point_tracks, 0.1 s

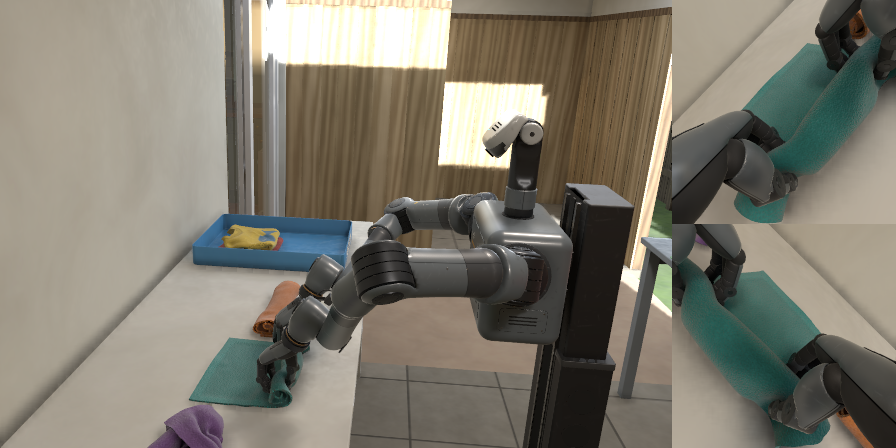R -112 325 1537, 9 96 28, -98 13 -13, 14, tips 18 30 124, 25 60 125, 6 61 124, -13 56 121. L -126 376 1374, 10 95 29, 92 2 -39, 11, tips 18 -35 123, 25 -63 124, 6 -63 124, -14 -58 121. Base. Camera 1605, 3 -95 -30
0: (287.4, 304.9, 1.503)
1: (298.8, 345.8, 1.539)
2: (286.0, 347.7, 1.535)
3: (0.018, 0.030, 0.124)
4: (0.025, 0.060, 0.125)
5: (0.006, 0.061, 0.124)
6: (-0.013, 0.056, 0.121)
10: (274.9, 337.6, 1.339)
11: (287.4, 384.3, 1.367)
12: (275.5, 382.6, 1.380)
13: (0.018, -0.035, 0.123)
14: (0.025, -0.063, 0.124)
15: (0.006, -0.063, 0.124)
16: (-0.014, -0.058, 0.121)
base: (0.000, 0.000, 0.000)

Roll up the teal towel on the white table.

0: (281.4, 304.4, 1.504)
1: (296.4, 344.7, 1.536)
2: (289.0, 346.7, 1.535)
3: (0.016, 0.033, 0.123)
4: (0.025, 0.058, 0.124)
5: (0.006, 0.060, 0.124)
6: (-0.014, 0.055, 0.121)
10: (268.2, 336.8, 1.341)
11: (285.0, 382.3, 1.368)
12: (277.7, 382.2, 1.377)
13: (0.018, -0.040, 0.122)
14: (0.025, -0.059, 0.123)
15: (0.006, -0.062, 0.124)
